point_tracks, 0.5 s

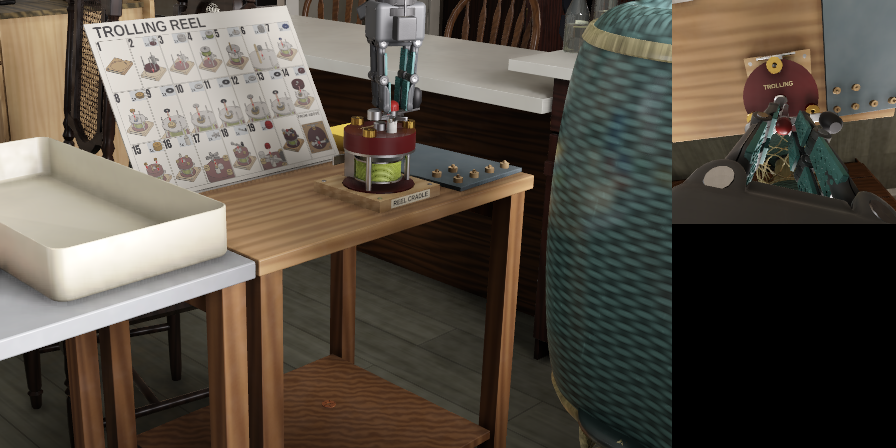R 89 -199 1529, -1 94 33, 95 -9 31, 24. Camera 473, 1 -95 -33
0: (394.2, 18.3, 1.490)
1: (378.5, 96.6, 1.523)
2: (404.5, 95.1, 1.536)

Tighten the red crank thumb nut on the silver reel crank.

0: (393.7, 18.8, 1.489)
1: (387.7, 98.1, 1.516)
2: (394.8, 94.7, 1.541)
